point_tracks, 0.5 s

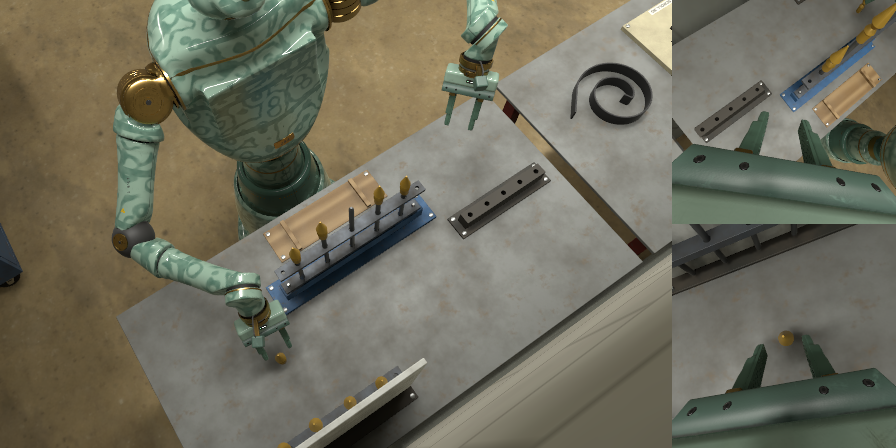R -141 292 1324, 27 73 63, -88 45 -14, 50. L 279 -232 1273, -10 77 63, -96 -25 15, 42. Base. Camera 1394, -4 -37 -93
0: (256.8, 315.3, 1.248)
1: (288.4, 340.1, 1.329)
2: (261.6, 354.3, 1.319)
10: (472.1, 70.5, 1.197)
11: (445.1, 117.4, 1.278)
12: (472.5, 123.4, 1.268)
base: (0.000, 0.000, 0.000)

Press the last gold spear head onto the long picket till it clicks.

0: (263.4, 328.1, 1.289)
1: (293.6, 351.7, 1.369)
2: (267.6, 365.5, 1.359)
10: (472.2, 70.5, 1.197)
11: (445.2, 117.4, 1.278)
12: (472.6, 123.4, 1.268)
